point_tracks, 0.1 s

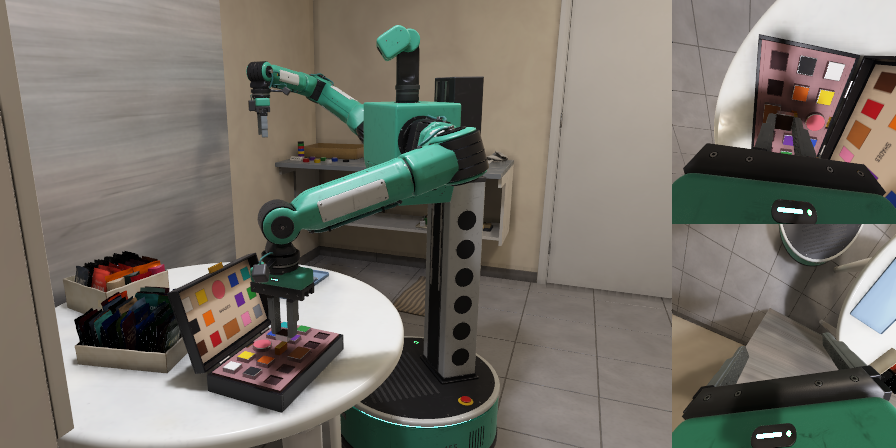R -261 -326 1871, 2 97 25, 24 24 -94, 110. L -98 197 990, 2 97 26, -90 -10 43, 25. Base. Camera 1258, -1 -97 -25
0: (260.2, 97.1, 1.841)
1: (260.0, 130.3, 1.932)
2: (264.0, 133.1, 1.810)
10: (280.4, 267.3, 0.959)
11: (273.2, 325.1, 1.000)
12: (293.5, 329.5, 0.980)
base: (0.000, 0.000, 0.000)

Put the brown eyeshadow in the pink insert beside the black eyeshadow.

0: (260.2, 97.2, 1.841)
1: (260.0, 130.4, 1.932)
2: (263.9, 133.1, 1.810)
10: (273.5, 281.9, 0.915)
11: (266.9, 342.2, 0.954)
12: (285.9, 346.6, 0.936)
